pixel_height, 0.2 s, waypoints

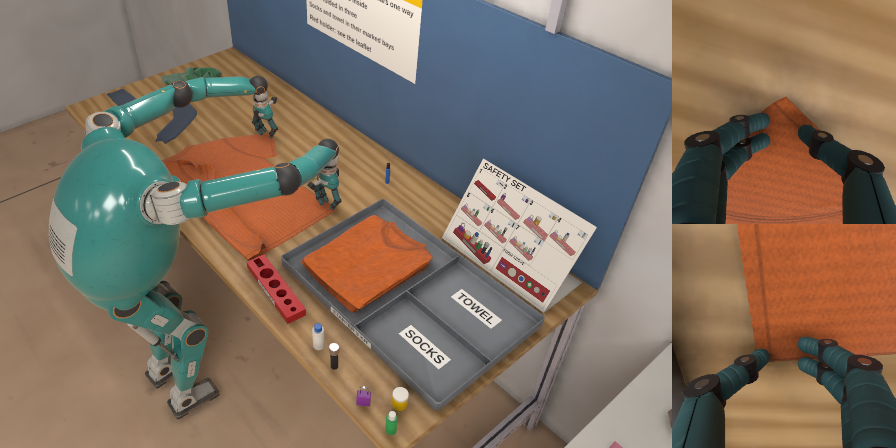R -39 1466 1702, -1 100 1, -67 -1 74, 28, tips 0 -23 145, 12 22 146, -12 22 146. L -292 1462 2139, 5 99 12, 79 4 -61, 27, tips 0 23 145, 12 -22 146, -12 -21 147. Base. Camera 1488, -1 68 74, 100 1 0

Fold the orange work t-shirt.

R327202022500500500499t500500500i500499500m500500500 L266131027500501499501t500500500i500500500m500500500 B500500500
